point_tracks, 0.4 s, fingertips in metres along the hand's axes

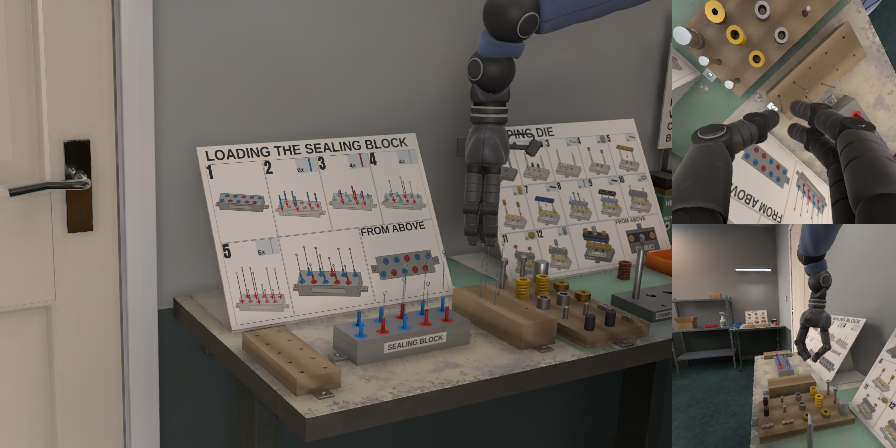R 243 12 1586, -2 99 16, -28 15 -95, 10, tips 0 -17 177, 15 16 178, -15 16 178. Base. Camera 559, 3 -96 -26
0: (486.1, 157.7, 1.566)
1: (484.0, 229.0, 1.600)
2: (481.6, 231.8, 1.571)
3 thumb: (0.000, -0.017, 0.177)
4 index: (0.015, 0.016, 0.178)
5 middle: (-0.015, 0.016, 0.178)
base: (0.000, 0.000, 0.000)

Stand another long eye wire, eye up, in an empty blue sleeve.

0: (486.8, 158.7, 1.568)
1: (484.2, 230.3, 1.596)
2: (482.6, 232.2, 1.577)
3 thumb: (0.000, -0.008, 0.177)
4 index: (0.015, 0.007, 0.178)
5 middle: (-0.015, 0.007, 0.178)
